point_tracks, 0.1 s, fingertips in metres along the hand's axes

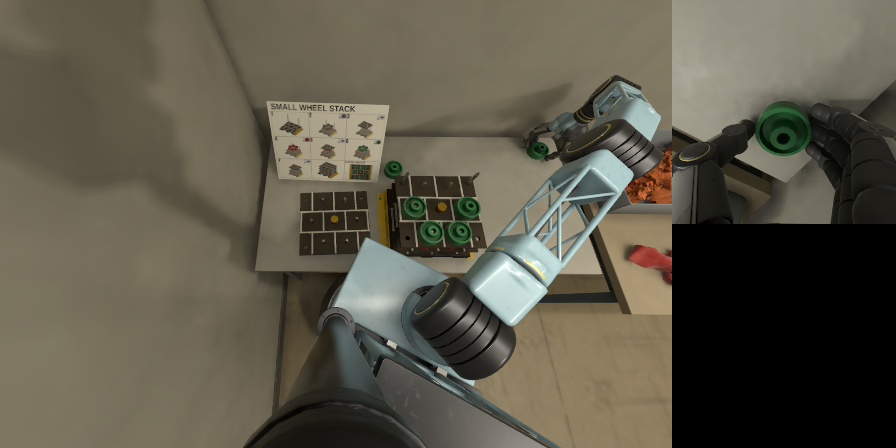R 891 -330 999, 0 32 95, -54 -80 27, 73, tips 0 -51 176, 30 44 178, 0 45 178, -30 44 178. Base. Camera 868, 0 -33 -94
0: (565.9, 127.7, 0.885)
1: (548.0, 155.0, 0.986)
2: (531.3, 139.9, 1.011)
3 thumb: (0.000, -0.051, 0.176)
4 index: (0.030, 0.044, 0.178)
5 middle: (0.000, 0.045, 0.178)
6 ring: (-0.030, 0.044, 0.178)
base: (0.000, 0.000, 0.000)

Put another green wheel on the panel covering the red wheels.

0: (566.0, 127.9, 0.885)
1: (546.6, 153.8, 0.988)
2: (532.9, 141.4, 1.009)
3 thumb: (0.000, -0.044, 0.176)
4 index: (0.030, 0.033, 0.178)
5 middle: (0.000, 0.047, 0.178)
6 ring: (-0.030, 0.033, 0.178)
